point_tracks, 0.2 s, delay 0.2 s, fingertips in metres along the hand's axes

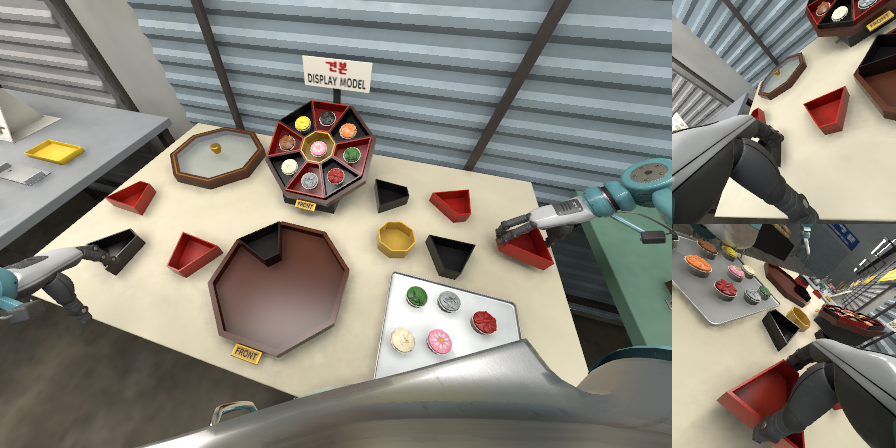R 465 43 577, 0 61 80, -99 -14 10, 87, tips 15 -3 125, 21 99 126, 4 99 125. L -459 121 452, 0 61 79, 17 78 -60, 96, tips 15 12 123, 21 -106 124, 4 -106 125. Base. Head -13 53. Camera 534, 0 -61 -79
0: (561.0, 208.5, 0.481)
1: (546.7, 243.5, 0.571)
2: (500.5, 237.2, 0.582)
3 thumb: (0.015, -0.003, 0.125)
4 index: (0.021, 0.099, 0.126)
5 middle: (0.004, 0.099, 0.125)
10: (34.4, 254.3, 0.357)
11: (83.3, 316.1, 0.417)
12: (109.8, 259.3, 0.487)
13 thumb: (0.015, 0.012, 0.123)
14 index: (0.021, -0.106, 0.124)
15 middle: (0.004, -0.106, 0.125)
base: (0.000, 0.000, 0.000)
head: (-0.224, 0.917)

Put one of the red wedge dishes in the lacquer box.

0: (560.6, 196.2, 0.440)
1: (542.1, 236.0, 0.530)
2: (499.1, 230.0, 0.540)
3 thumb: (0.016, 0.030, 0.124)
4 index: (0.020, 0.077, 0.128)
5 middle: (0.004, 0.088, 0.125)
10: (34.1, 254.4, 0.357)
11: (83.2, 316.2, 0.417)
12: (109.7, 259.4, 0.487)
